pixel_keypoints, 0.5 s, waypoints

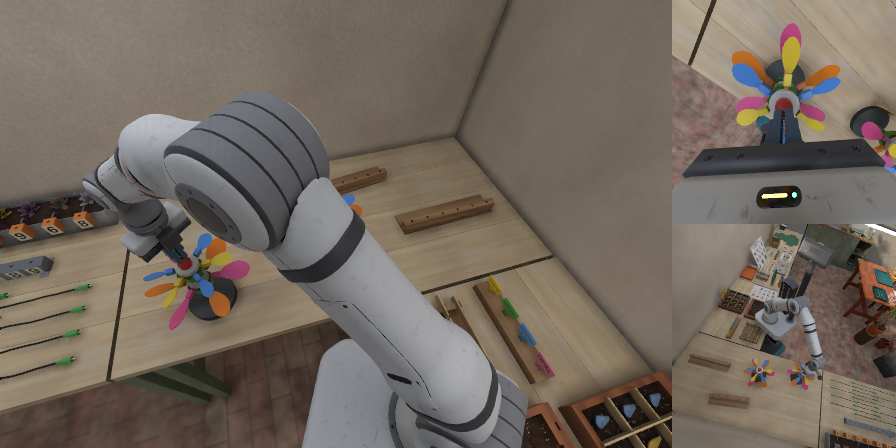R -347 71 649, 0 60 80, 51 -69 51, 4. Base. Head 11 53. Camera 800, 0 -60 -80

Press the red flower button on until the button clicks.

R309473369329548372352515406 B500500500
